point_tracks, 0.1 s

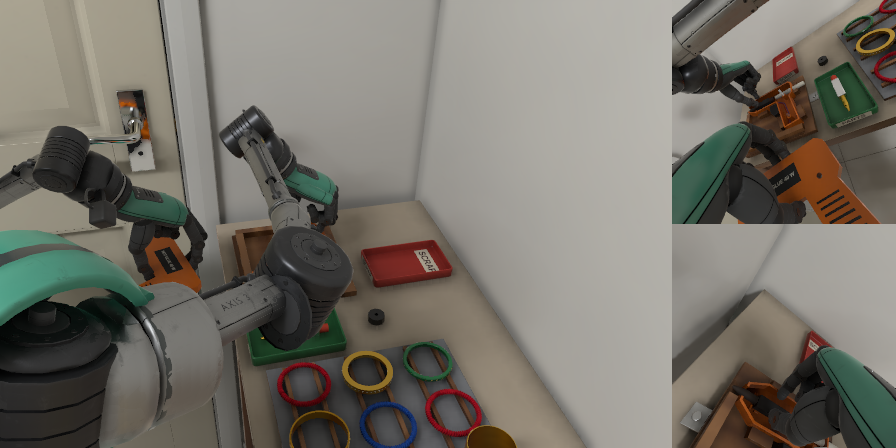R -41 4 1033, -3 82 57, 97 -11 22, 4, tips 15 33 124, 16 60 125, 6 44 74, -10 40 66, -22 39 60. L -240 60 875, -4 81 58, -86 27 -44, 46, tips 15 -15 124, 23 -77 125, 6 -77 125, -10 -43 56, -22 -42 51. Base. Camera 659, 3 -81 -58
0: (312.2, 164.2, 0.965)
1: (304.3, 226.4, 1.031)
2: (318.1, 224.8, 1.036)
3: (0.015, 0.033, 0.124)
4: (0.016, 0.060, 0.125)
5: (0.006, 0.044, 0.074)
6: (-0.010, 0.040, 0.066)
7: (-0.022, 0.039, 0.060)
10: (158.6, 194.5, 0.805)
11: (147.1, 271.1, 0.860)
12: (191.6, 257.3, 0.889)
13: (0.015, -0.015, 0.124)
14: (0.023, -0.077, 0.125)
15: (0.006, -0.077, 0.125)
16: (-0.010, -0.043, 0.056)
17: (-0.022, -0.042, 0.051)
base: (0.000, 0.000, 0.000)

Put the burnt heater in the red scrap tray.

0: (311.4, 169.9, 0.971)
1: (303.6, 231.4, 1.037)
2: (317.5, 229.8, 1.042)
6: (-0.010, 0.040, 0.067)
7: (-0.021, 0.039, 0.060)
10: (158.6, 194.4, 0.805)
11: (152.3, 269.3, 0.864)
12: (186.6, 258.7, 0.886)
13: (0.017, -0.046, 0.117)
14: (0.022, -0.062, 0.122)
15: (0.006, -0.062, 0.121)
